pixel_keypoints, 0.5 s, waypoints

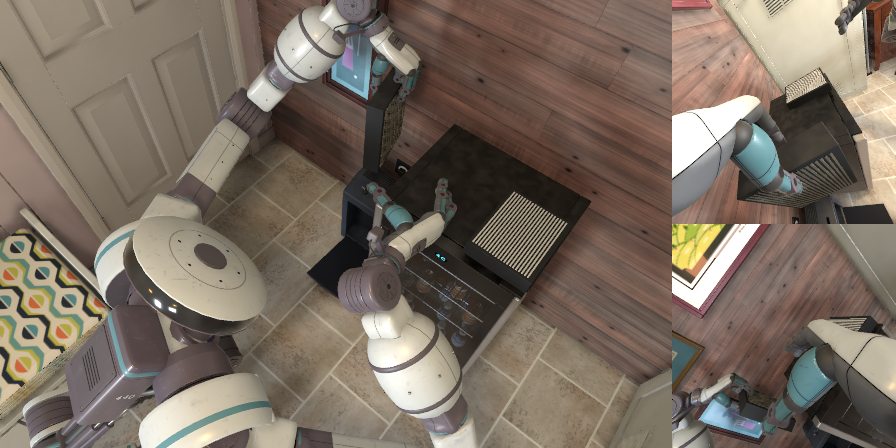R 146 -70 1003, -12 -74 66, 99 -3 16, 119, tips 21 -14 152, 30 130 154, 6 130 155. L 152 -319 1248, 5 58 81, -89 -34 30, 35, tips 22 -4 154, 25 -64 154, 8 -56 78. Camera 1815, 2 -55 -84

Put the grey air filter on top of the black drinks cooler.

R585514499538447499604446499 L625231416607293424623303424t502478500i504521491m500500500
